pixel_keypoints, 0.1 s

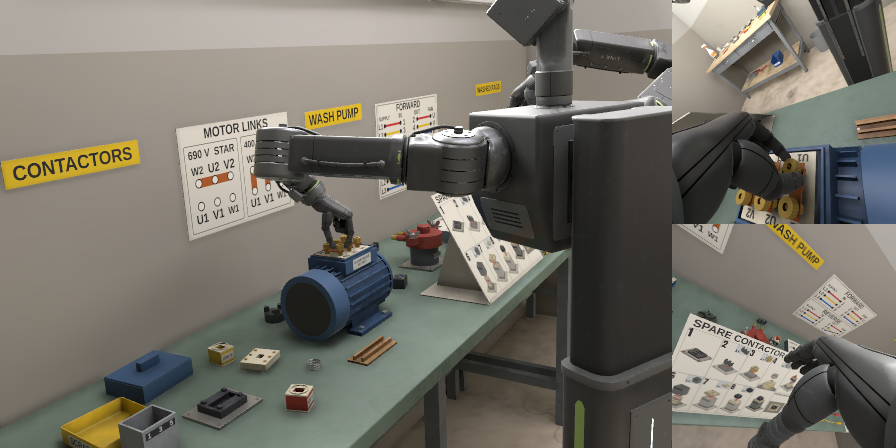R 453 -245 1606, 7 97 23, -50 -17 85, 81, tips 13 -10 103, 18 89 104, 3 90 105, -11 90 102, -24 88 86. L 8 45 1514, 6 97 24, -100 7 -2, 8, tips 15 -26 105, 13 -54 105, 6 -38 53, -8 -36 47, -19 -35 43. Base. Camera 599, -7 -97 -23

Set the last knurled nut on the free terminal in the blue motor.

R686271500 L499451500496530493508525505t500502500i500497500m500500500r500501501l500500500 B500500500
